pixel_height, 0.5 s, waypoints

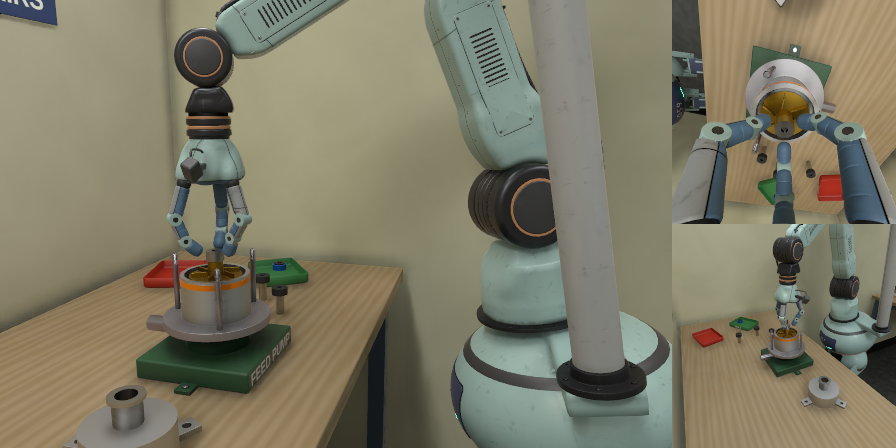R -172 179 718, 0 100 0, -85 0 52, 35, tips 0 -25 147, 22 13 146, -22 13 147. Base. Camera 356, 0 20 98, 100 0 0

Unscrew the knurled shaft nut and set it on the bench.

R214243177501635500501t500499500i500500500m499500500 B500500500
